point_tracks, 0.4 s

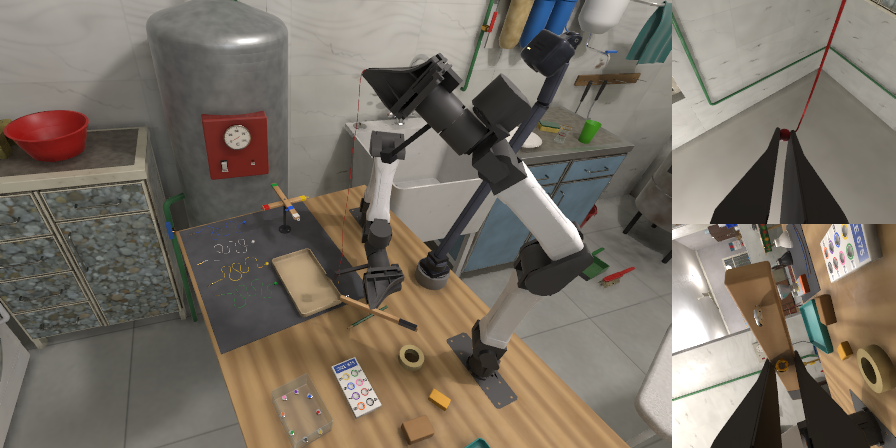R 87 204 916, 12 75 -65, -2 66 75, 17. L 56 -242 610, -71 -71 -4, -44 48 -76, 8. Camera 854, 8 -76 -64
0: (362.1, 265.9, 0.995)
1: (370.9, 302.3, 0.903)
2: (369.5, 309.7, 0.930)
10: (420.5, 127.9, 0.615)
11: (366.2, 76.8, 0.599)
12: (372.5, 73.8, 0.621)

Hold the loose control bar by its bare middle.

0: (355.9, 265.0, 0.997)
1: (365.4, 302.1, 0.909)
2: (364.0, 307.5, 0.929)
10: (420.4, 127.8, 0.615)
11: (366.6, 76.6, 0.600)
12: (372.2, 74.0, 0.620)
